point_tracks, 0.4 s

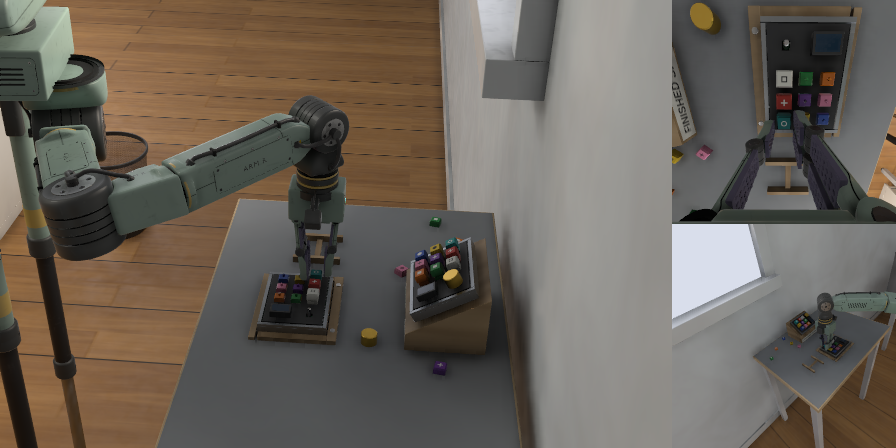R -31 63 1509, -2 85 52, -100 -6 6, 23. Base. Camera 1694, 2 -85 -52
0: (316.4, 197.6, 1.446)
1: (329.2, 263.7, 1.508)
2: (302.3, 262.1, 1.511)
base: (0.000, 0.000, 0.000)

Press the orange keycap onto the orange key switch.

0: (335.2, 184.0, 1.453)
1: (348.8, 250.9, 1.513)
2: (319.1, 248.2, 1.519)
